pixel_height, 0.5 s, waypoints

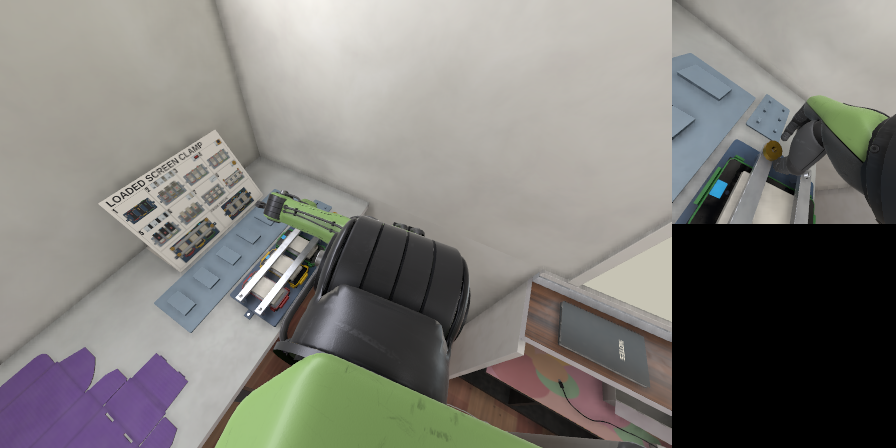R -109 715 553, 3 100 0, 52 -2 85, 19, tips 12 22 124, 15 68 125, 6 44 74, -10 40 66. Base. Head -68 53. Camera 781, 0 79 61, 100 0 0

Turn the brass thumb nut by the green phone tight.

R292222068498499510496t506505500i500500500m500500500r500500500 B500500500 E501500
